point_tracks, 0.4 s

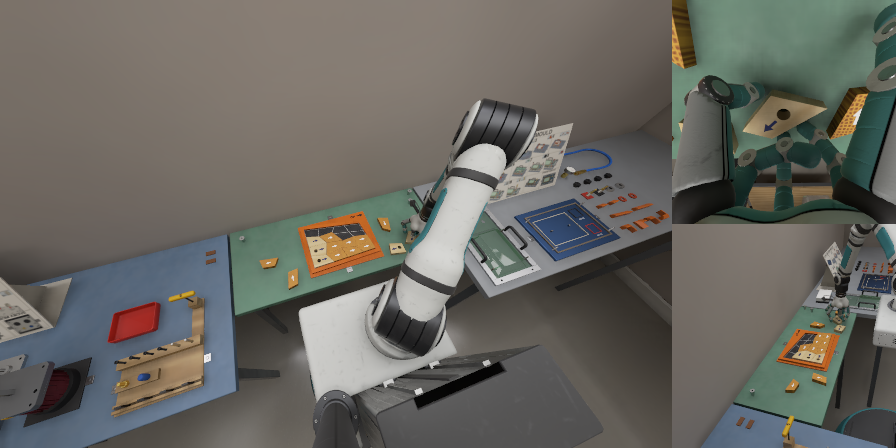R 348 55 982, 0 56 83, 79 50 -34, 48, tips 0 -47 146, 110 -36 130, 14 20 146, -15 20 147, 20 7 93. Base. Camera 867, 0 -56 -83
0: (423.3, 220.1, 0.883)
1: (407.3, 231.6, 0.994)
2: (421.5, 239.8, 0.971)
3: (0.000, -0.047, 0.146)
4: (0.110, -0.036, 0.130)
5: (0.014, 0.020, 0.146)
6: (-0.015, 0.020, 0.147)
7: (0.020, 0.007, 0.093)
base: (0.000, 0.000, 0.000)

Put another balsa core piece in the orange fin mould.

0: (422.9, 220.3, 0.882)
1: (407.0, 231.7, 0.993)
2: (421.2, 239.9, 0.970)
4: (0.111, -0.036, 0.129)
5: (0.015, 0.019, 0.146)
6: (-0.014, 0.019, 0.147)
